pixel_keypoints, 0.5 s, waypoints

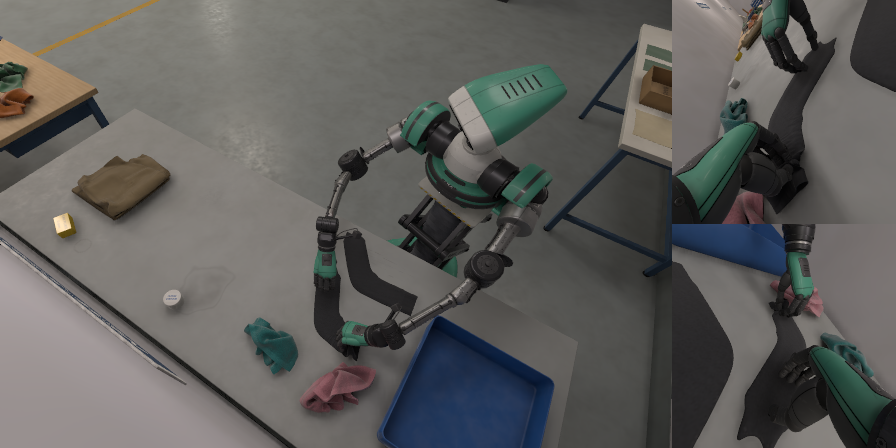R -23 201 1237, -5 58 81, -1 81 -58, 42, tips 15 19 125, 21 75 126, 4 75 126, -13 76 122, -28 78 110. L 50 384 1131, -11 66 74, 89 41 -23, 3, tips 16 -42 122, 21 -59 124, 4 -60 124, -12 -57 121, -27 -58 109. Base. Camera 1161, 5 -57 -82

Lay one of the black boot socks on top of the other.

R494557500493566505493597495t500489500i500510500m500510500r500510500l500510500 L520648501516673502512670500t501495498i500504499m500501499r500500500l500500500
